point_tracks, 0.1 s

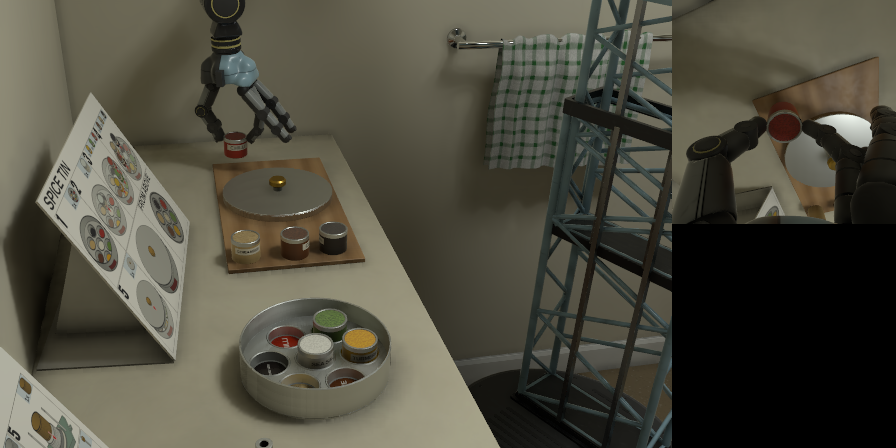R -215 -194 1658, 3 88 47, 98 6 -17, 46, tips 0 -35 176, 30 115 165, 0 34 178, -30 118 163. Camera 711, 2 -88 -47
0: (228.4, 76.5, 1.601)
1: (218.9, 130.8, 1.663)
2: (248.8, 132.0, 1.652)
3: (0.000, -0.035, 0.176)
4: (0.030, 0.115, 0.165)
5: (0.000, 0.034, 0.178)
6: (-0.030, 0.118, 0.163)

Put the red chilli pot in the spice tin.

0: (228.8, 62.1, 1.566)
1: (222.4, 118.5, 1.626)
2: (246.5, 118.9, 1.618)
3: (0.000, -0.033, 0.175)
4: (0.030, 0.113, 0.166)
5: (0.000, 0.030, 0.178)
6: (-0.030, 0.119, 0.162)
